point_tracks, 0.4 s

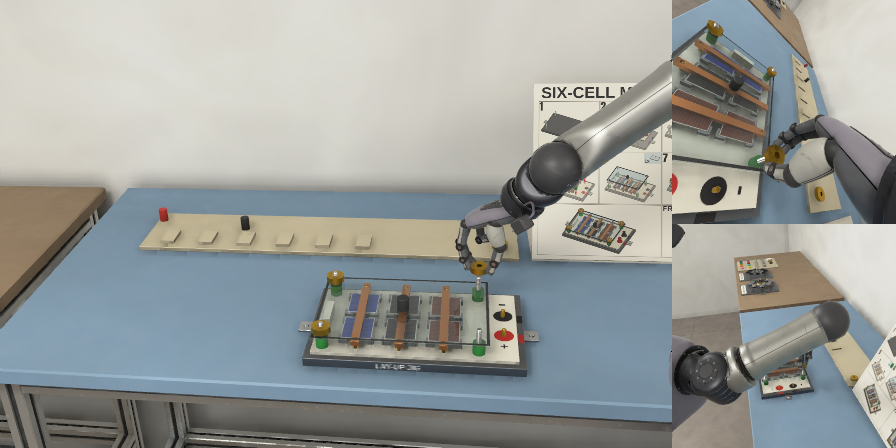R 216 61 1221, 2 90 45, -78 -27 57, 20, tips 13 22 104, 20 55 106, 5 55 105, -8 36 47. Base. Camera 694, -5 -89 -45
0: (484.0, 190.4, 1.168)
1: (490.8, 267.3, 1.210)
2: (467.1, 259.4, 1.232)
3: (0.013, 0.022, 0.104)
4: (0.020, 0.055, 0.106)
5: (0.005, 0.055, 0.105)
6: (-0.008, 0.036, 0.047)
base: (0.000, 0.000, 0.000)

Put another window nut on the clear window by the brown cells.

0: (484.2, 194.1, 1.171)
1: (486.0, 269.4, 1.217)
2: (471.0, 264.3, 1.231)
3: (0.014, 0.033, 0.101)
4: (0.019, 0.049, 0.104)
5: (0.005, 0.051, 0.104)
6: (-0.008, 0.036, 0.046)
